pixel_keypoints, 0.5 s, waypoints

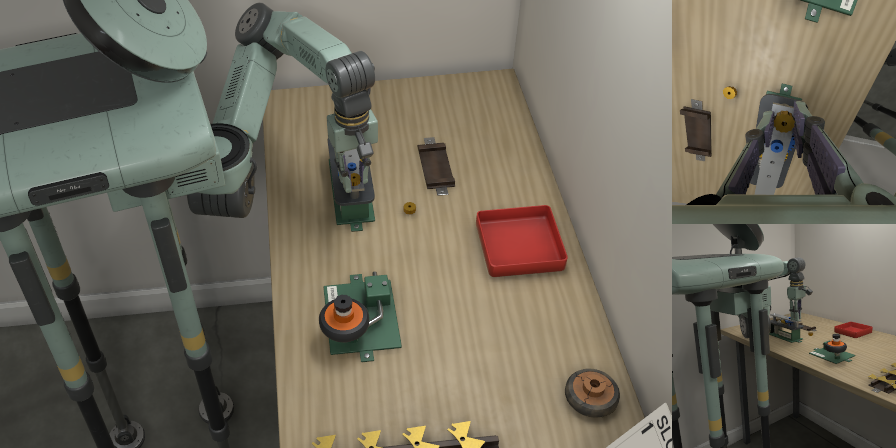R 36 -93 1754, 4 69 72, -95 25 -18, 24. Base. Camera 1337, -4 -69 -72

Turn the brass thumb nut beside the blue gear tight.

R514358500523434493511421508 B500500500
